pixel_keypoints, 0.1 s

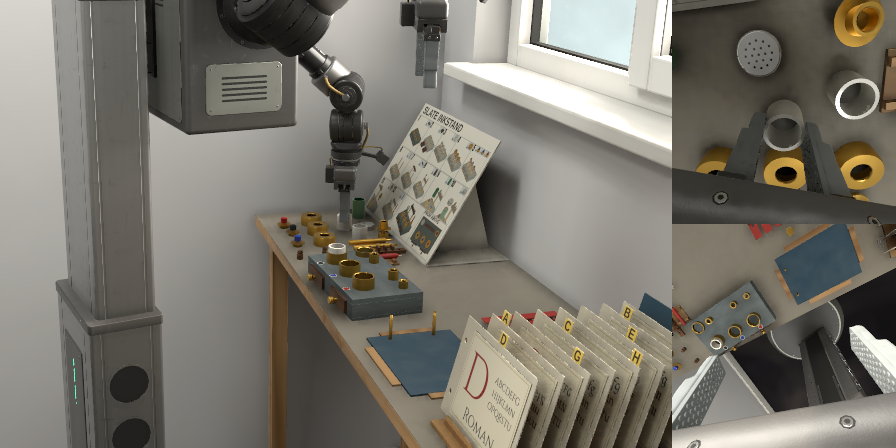R 145 -242 1582, -2 95 30, 2 31 -95, 110. L 19 -22 2246, -2 95 30, -6 30 -95, 32. Base. Camera 701, 3 -95 -30

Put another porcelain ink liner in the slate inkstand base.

R592163500 L509391488507471491508463487 B500500500
